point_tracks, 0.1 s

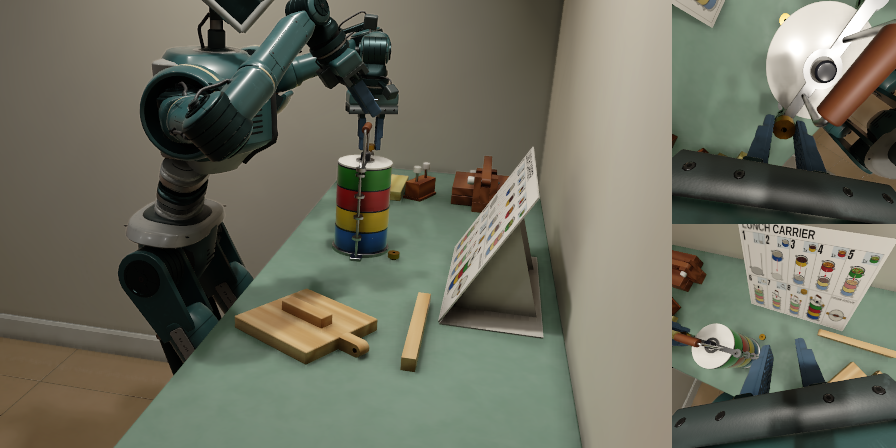R 63 -215 1356, 54 72 44, 31 32 -89, 29. L 76 -181 1670, -4 95 32, -98 3 -20, 25. Base. Camera 590, 4 -95 -32
0: (334.0, 53.1, 1.303)
1: (364.2, 104.1, 1.378)
2: (373.6, 108.8, 1.334)
10: (371.6, 90.6, 1.631)
11: (358.9, 143.5, 1.665)
12: (378.1, 143.5, 1.674)
base: (0.000, 0.000, 0.000)

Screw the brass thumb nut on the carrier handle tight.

0: (334.0, 53.2, 1.303)
1: (364.2, 104.2, 1.378)
2: (373.6, 108.9, 1.334)
10: (371.7, 90.2, 1.630)
11: (360.7, 142.2, 1.674)
12: (376.5, 143.9, 1.665)
